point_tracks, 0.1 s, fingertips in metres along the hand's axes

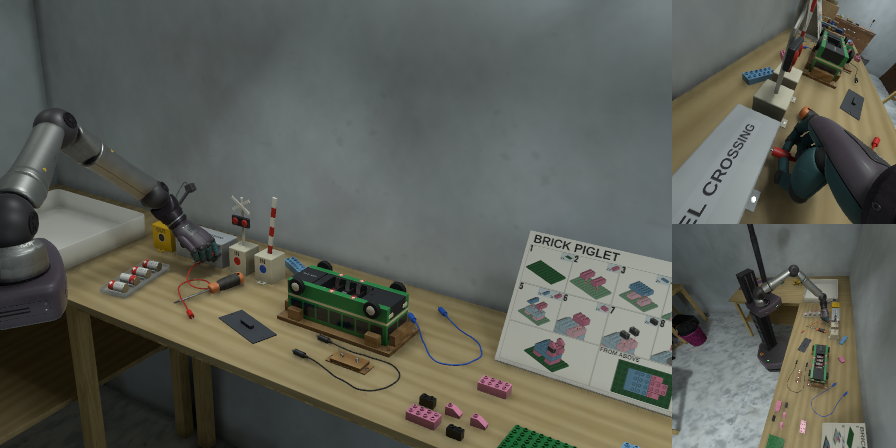R -353 102 2190, 15 78 61, 82 25 -52, 0, tips 17 36 106, 19 57 108, 7 45 63, -10 43 56, -22 42 51. Base. Camera 943, 0 -93 -37
0: (196.4, 226.1, 2.117)
1: (204.8, 258.7, 2.195)
2: (210.2, 260.7, 2.185)
3 thumb: (0.017, 0.036, 0.106)
4 index: (0.019, 0.057, 0.108)
5 middle: (0.007, 0.045, 0.063)
6 ring: (-0.010, 0.043, 0.056)
7 little: (-0.022, 0.042, 0.051)
base: (0.000, 0.000, 0.000)

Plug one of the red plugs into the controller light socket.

0: (198.2, 223.8, 2.126)
1: (206.5, 256.3, 2.205)
2: (211.9, 258.2, 2.194)
3 thumb: (0.019, 0.056, 0.093)
4 index: (0.023, 0.035, 0.090)
6 ring: (-0.011, 0.042, 0.056)
